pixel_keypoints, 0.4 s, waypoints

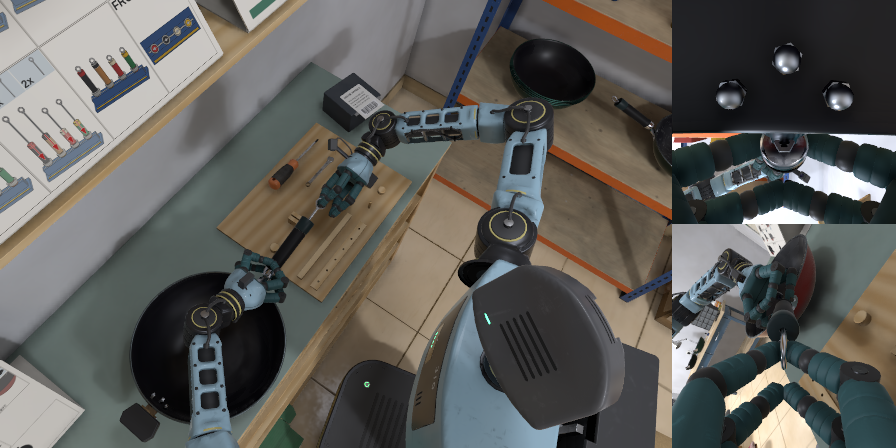R -16 -39 1076, -59 80 -13, -34 -11 93, 0, tips 18 -7 130, 19 6 130, -19 6 131, -19 -7 131. L -132 87 1046, 52 -47 72, -80 -56 21, 19, tips 19 18 108, 19 -18 107, -19 -4 107, -19 4 106. Base. Camera 1090, 9 -46 -88

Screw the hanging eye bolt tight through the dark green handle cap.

R516424495486488495483487495t500501499i500496499m500496498r500504498 L402606499435553498443563501t500483487i500525473m500521477r500480477 B500500500
